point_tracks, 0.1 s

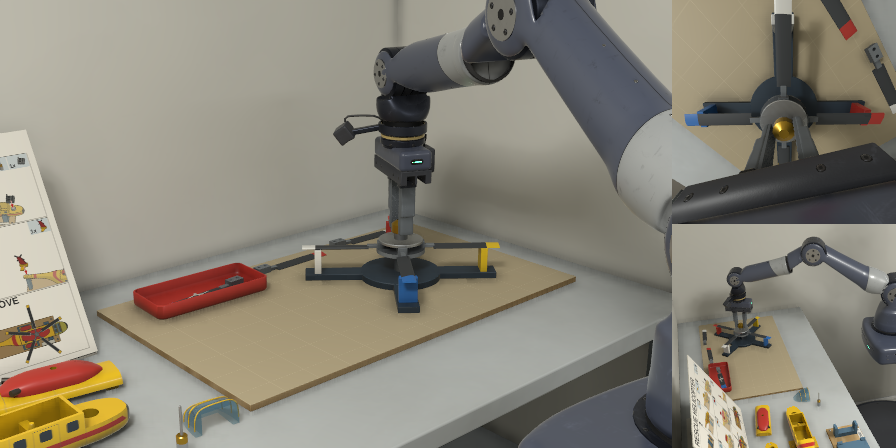R 96 -1 1435, 0 95 31, -30 -29 91, 27. Base. Camera 533, -1 -95 -31
0: (401.5, 142.6, 1.398)
1: (405.9, 226.8, 1.414)
2: (394.5, 217.5, 1.456)
base: (0.000, 0.000, 0.000)

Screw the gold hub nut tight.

0: (401.7, 142.5, 1.398)
1: (402.9, 224.0, 1.426)
2: (397.7, 220.1, 1.444)
